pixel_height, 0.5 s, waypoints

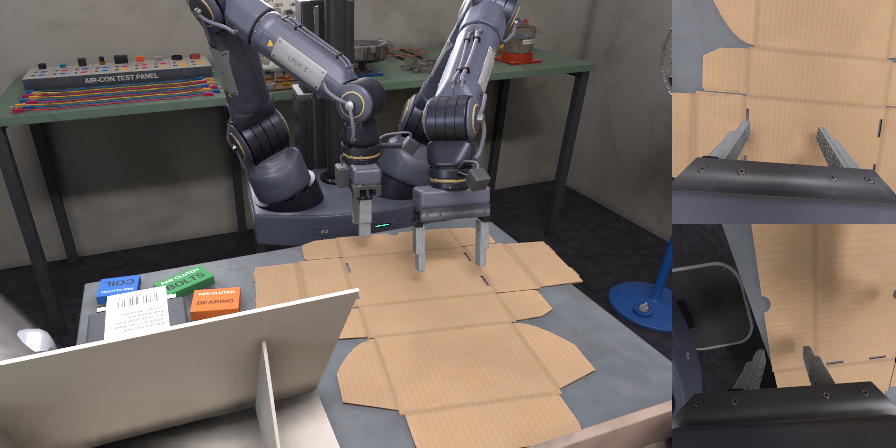R 43 456 855, 1 100 -8, 15 -8 -98, 51. L 181 454 725, 4 97 -25, -99 0 -15, 90. Base. Camera 495, 0 47 88, 100 1 0

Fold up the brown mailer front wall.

R361225035499500500500 L449271018500500500500 B500500500
